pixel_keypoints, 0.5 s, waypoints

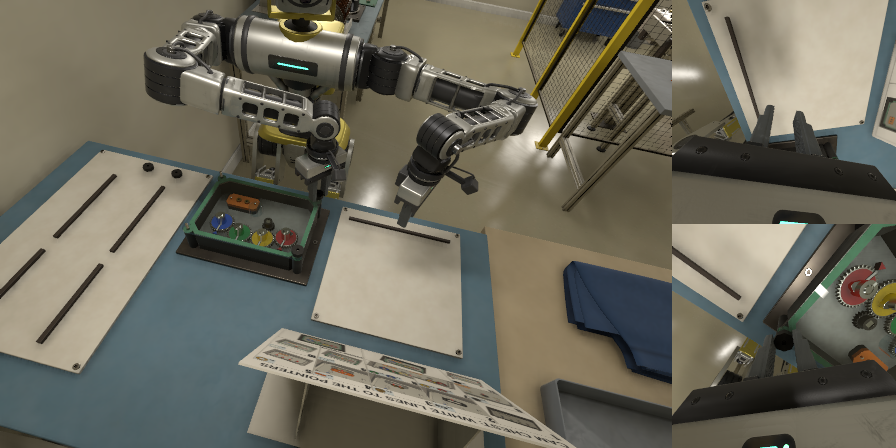R -43 -77 833, -10 63 77, -78 44 -45, 25. L 154 -17 728, -10 62 78, -57 60 -56, 28. Base. Camera 692, 11 -62 -77

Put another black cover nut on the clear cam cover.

R485396502489456485475449518 L586426500 B500500500
